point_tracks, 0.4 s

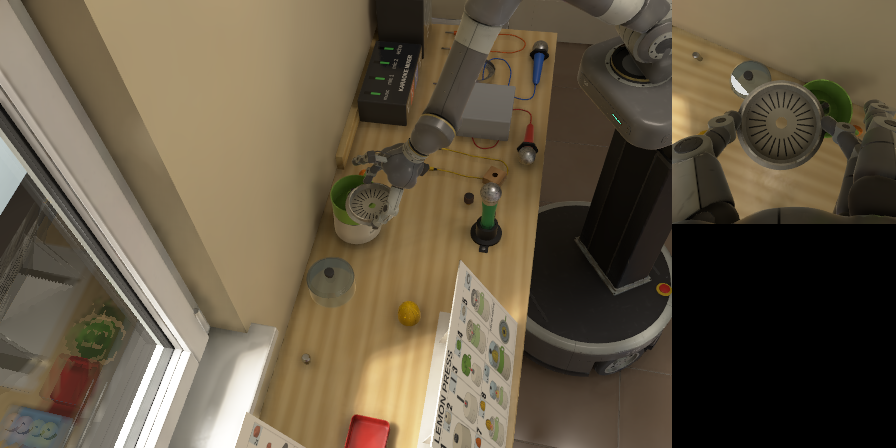R 92 -64 1706, -48 55 68, -13 -81 57, 109, tips 0 -70 176, 30 109 169, 0 62 178, -30 107 170. Base. Camera 1595, -11 -57 -82
0: (398.7, 167.4, 1.623)
1: (376.5, 218.1, 1.669)
2: (368.3, 176.6, 1.742)
3: (0.000, -0.070, 0.176)
4: (0.030, 0.109, 0.169)
5: (0.000, 0.062, 0.178)
6: (-0.030, 0.107, 0.170)
base: (0.000, 0.000, 0.000)

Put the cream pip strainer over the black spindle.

0: (377.9, 151.6, 1.680)
1: (356.8, 198.8, 1.730)
2: (350.1, 164.0, 1.794)
3: (0.000, -0.048, 0.177)
4: (0.030, 0.103, 0.173)
5: (0.000, 0.027, 0.175)
6: (-0.030, 0.103, 0.172)
